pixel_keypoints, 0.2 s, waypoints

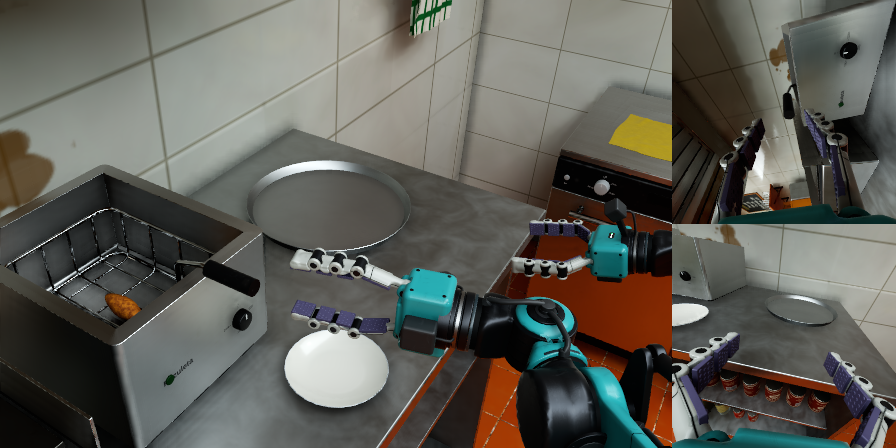R 299 34 1095, -88 -5 47, 44 -44 78, 116. L -31 72 767, -96 -18 22, -2 82 57, 62. Camera 739, 2 -82 -57

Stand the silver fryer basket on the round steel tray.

R760543504672567504691509504 L574636505
